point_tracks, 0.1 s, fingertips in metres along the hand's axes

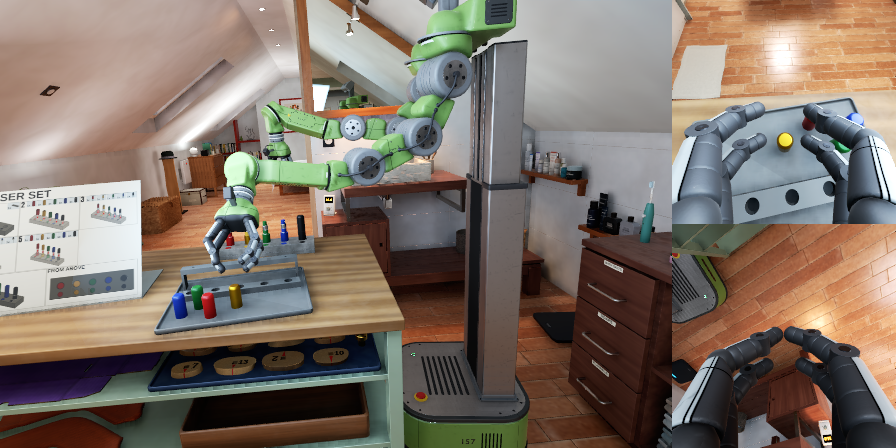R -217 -183 1515, 8 93 35, -91 -8 41, 0, tips 18 -8 146, 18 8 147, -18 20 147, -18 -20 147. L -217 80 786, 3 84 -54, -100 6 5, 37, tips 18 26 147, 18 -27 147, -18 -26 147, -18 27 147. Base. Camera 369, -7 -96 -25
0: (276.9, 147.7, 1.473)
1: (283.1, 177.7, 1.511)
2: (278.9, 177.6, 1.519)
3 thumb: (0.018, -0.008, 0.146)
4 index: (0.018, 0.008, 0.147)
5 middle: (-0.018, 0.020, 0.147)
6 ring: (-0.018, -0.020, 0.147)
10: (237.4, 213.6, 0.850)
11: (217.4, 262.0, 0.787)
12: (244.3, 260.5, 0.784)
13 thumb: (0.018, 0.026, 0.147)
14 index: (0.018, -0.027, 0.147)
15 middle: (-0.018, -0.026, 0.147)
16 ring: (-0.018, 0.027, 0.147)
base: (0.000, 0.000, 0.000)

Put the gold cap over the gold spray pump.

0: (276.9, 147.8, 1.473)
1: (283.1, 177.7, 1.511)
2: (278.9, 177.6, 1.519)
5 middle: (-0.018, 0.020, 0.148)
10: (236.7, 221.6, 0.850)
11: (216.4, 270.4, 0.785)
12: (243.4, 269.0, 0.783)
16 ring: (-0.018, 0.027, 0.148)
